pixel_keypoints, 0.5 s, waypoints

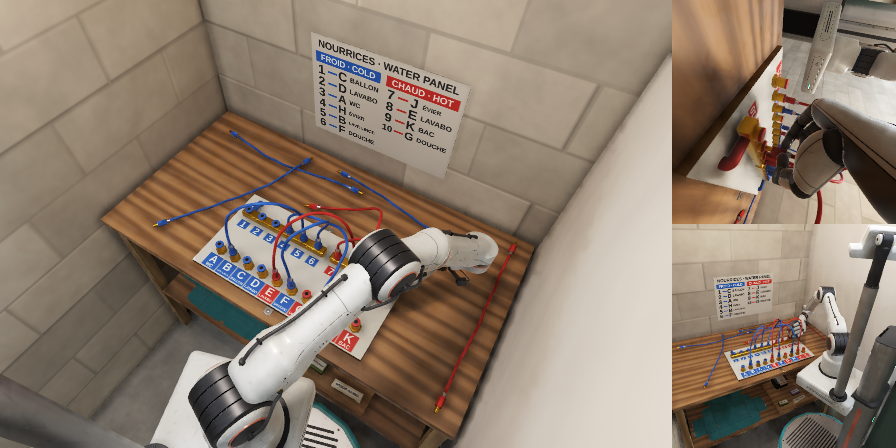R 91 112 1204, -68 -21 71, -66 59 -46, 1, tips 24 50 155, 26 80 158, 9 64 89, -14 61 79, -31 59 72. Base. Camera 1124, 0 -59 -80

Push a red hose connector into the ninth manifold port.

R565580504533558502530562506t503524486i505477485m500500500r500500500l501500500 B500500500
